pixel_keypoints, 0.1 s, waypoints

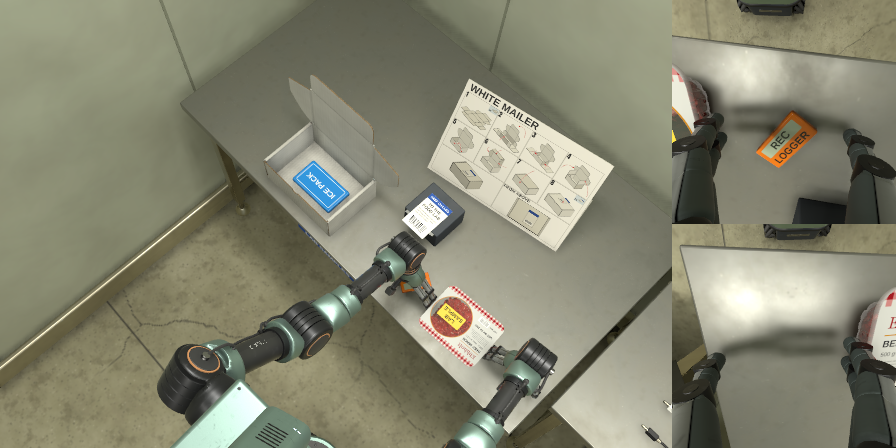R 434 369 1828, 0 32 95, -72 -65 22, 126, tips 0 -75 145, 12 73 148, -12 73 147. L 193 162 1929, 12 42 90, -72 -59 37, 126, tips 0 75 145, 12 -73 147, -12 -72 147. Base. Camera 2672, -4 -40 -92

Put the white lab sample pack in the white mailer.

R685709497695749498650688496t500500500i500504498m500509496 L572565496555568496595616496t500500500i500491495m500494497 B500500500
